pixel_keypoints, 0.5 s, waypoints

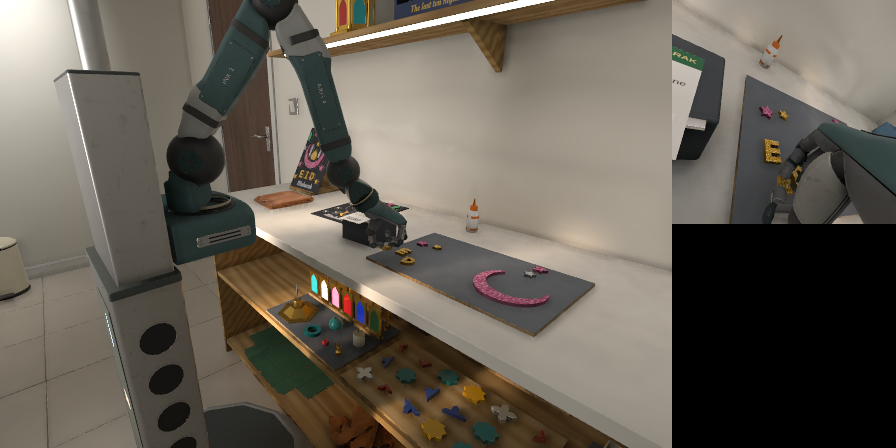R 130 65 895, 1 93 36, 100 -4 6, 4, tips 17 30 107, 19 55 108, 7 43 67. Base. Camera 379, -2 -95 -32

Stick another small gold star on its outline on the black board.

R537405561533472555538472558t500502499i500496498m500501497 B500500500
